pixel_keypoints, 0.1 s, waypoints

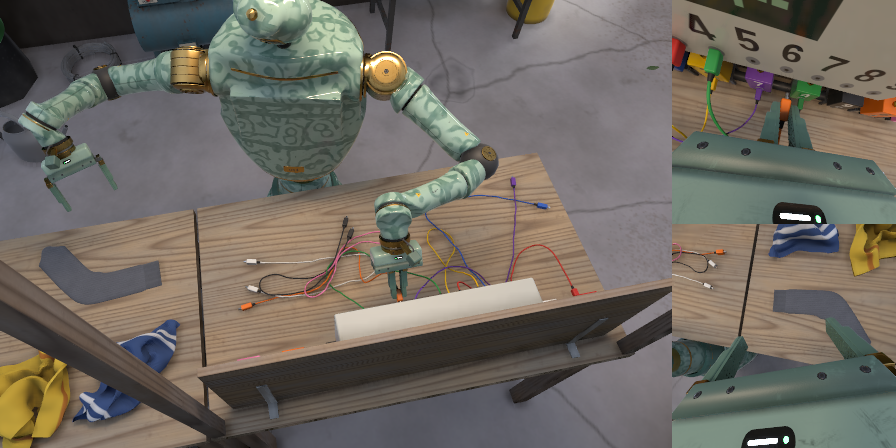R -623 -73 1262, 28 80 53, -85 47 -25, 110. L 148 161 1178, 11 89 43, -98 17 -10, 13. Base. Camera 1320, -1 -49 -87

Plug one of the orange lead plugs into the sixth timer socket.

R229395500 L564549487562615488571613487
